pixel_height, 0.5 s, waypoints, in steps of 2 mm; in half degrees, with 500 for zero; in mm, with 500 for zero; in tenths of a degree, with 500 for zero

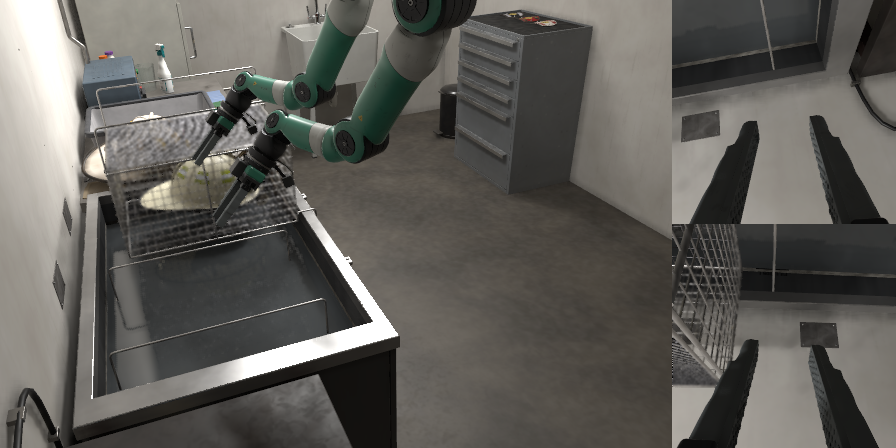R -415 605 1485, -63 72 -27, 33 -6 -94, 40. L -292 604 1132, -62 72 -30, 33 -11 -94, 40. Base. Camera 1686, -3 49 87, 100 6 0

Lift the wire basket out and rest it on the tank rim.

R205200474500500500500 L228266475 B500500500
